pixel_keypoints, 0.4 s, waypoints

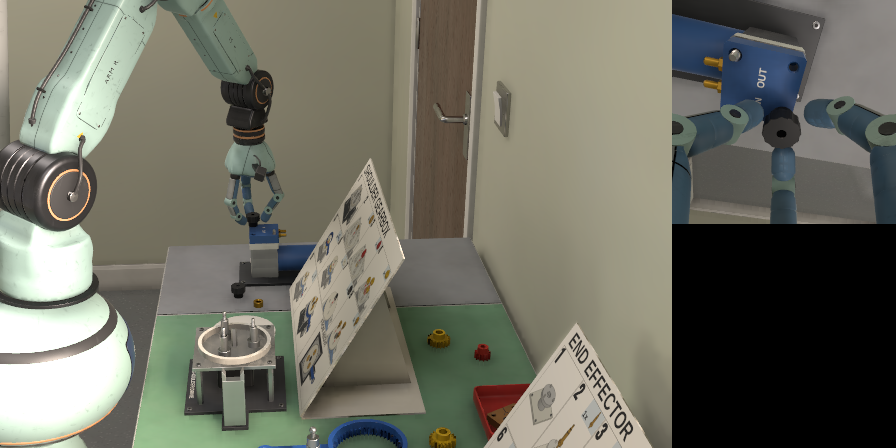R -162 -20 1929, 0 92 40, -97 -9 21, 33, tips 0 -25 146, 21 12 147, -21 12 147. Base. Camera 878, 0 -92 -40

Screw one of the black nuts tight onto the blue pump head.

R414396500422480507409486493t500509500i495498500m505498500 B500500500
